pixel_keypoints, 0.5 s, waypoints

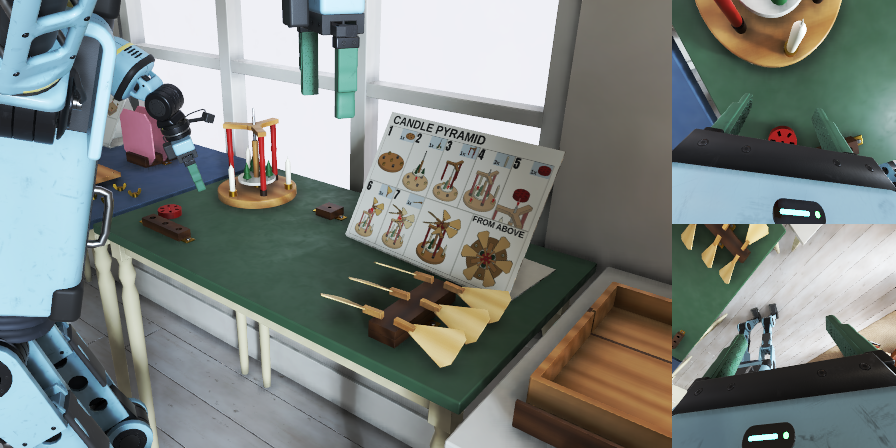R -11 -148 713, 0 91 41, 34 39 -86, 110. L -344 -111 1556, 27 84 48, 32 39 -86, 84. Base. Camera 613, 0 -91 -41

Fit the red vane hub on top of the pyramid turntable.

R489143500 L327385488340465485327445481
